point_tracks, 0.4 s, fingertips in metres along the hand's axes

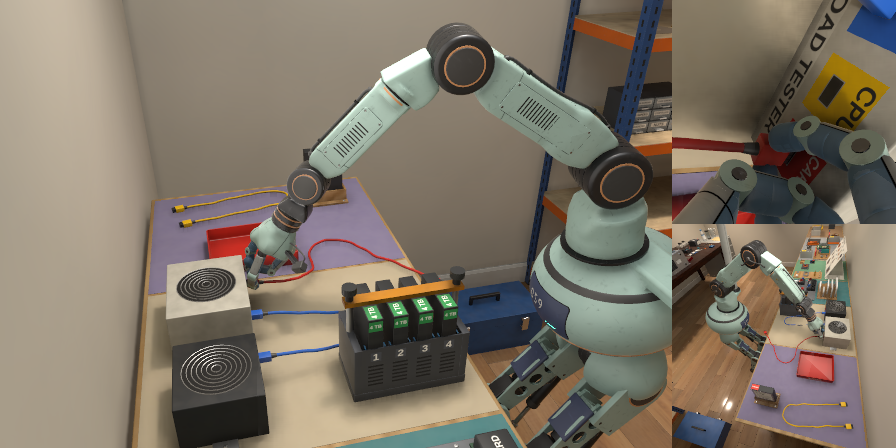R -176 116 1217, -50 78 38, -85 -36 -38, 23, tips 0 25 98, 13 -10 138, -17 -6 142. Base. Camera 757, -2 -87 -49
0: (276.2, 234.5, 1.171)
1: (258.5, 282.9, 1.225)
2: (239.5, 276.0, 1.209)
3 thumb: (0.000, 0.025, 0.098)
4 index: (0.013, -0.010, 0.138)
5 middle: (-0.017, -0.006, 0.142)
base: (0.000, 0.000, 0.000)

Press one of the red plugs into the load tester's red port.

0: (277.3, 234.1, 1.171)
1: (256.4, 281.4, 1.222)
2: (243.8, 276.9, 1.211)
3 thumb: (0.000, 0.028, 0.100)
4 index: (-0.012, -0.006, 0.125)
5 middle: (0.009, -0.006, 0.128)
